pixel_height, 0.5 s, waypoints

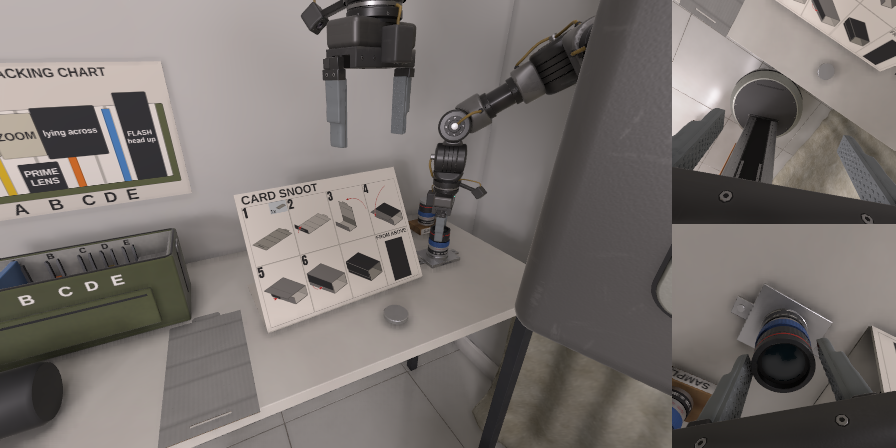R 283 404 782, 0 100 0, -41 0 -91, 63. L 45 67 423, 0 100 0, 72 0 70, 110. Base. Camera 492, -1 43 90, 100 3 0

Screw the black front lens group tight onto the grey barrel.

R439230087500443500500 L370129425 B500500500
